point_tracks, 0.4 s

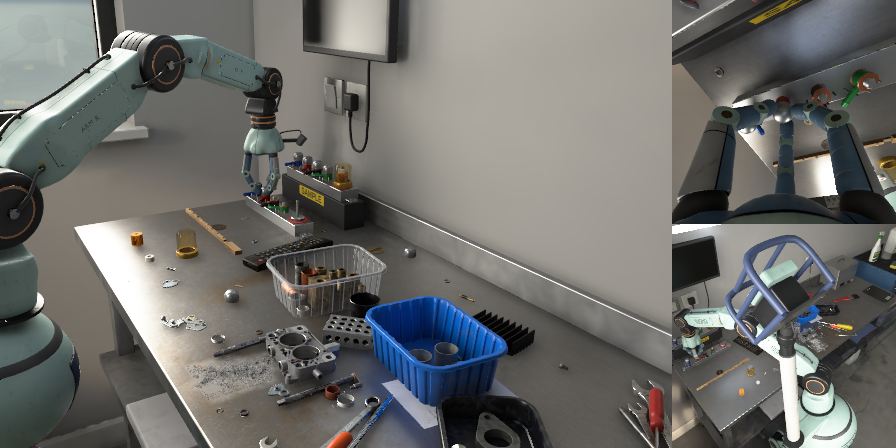R -171 -88 1519, 0 94 34, -33 32 -89, 18, tips 0 -18 146, 11 12 146, -13 12 146. Base. Camera 488, 1 -94 -34
0: (263.0, 138.2, 1.478)
1: (268.3, 184.6, 1.536)
2: (261.5, 188.8, 1.502)
3: (0.000, -0.018, 0.146)
4: (0.011, 0.012, 0.146)
5: (-0.013, 0.012, 0.146)
base: (0.000, 0.000, 0.000)

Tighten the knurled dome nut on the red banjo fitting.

0: (262.7, 137.9, 1.479)
1: (265.7, 183.8, 1.541)
2: (263.3, 189.1, 1.499)
3: (0.000, -0.022, 0.146)
4: (0.017, 0.011, 0.146)
5: (-0.017, 0.014, 0.147)
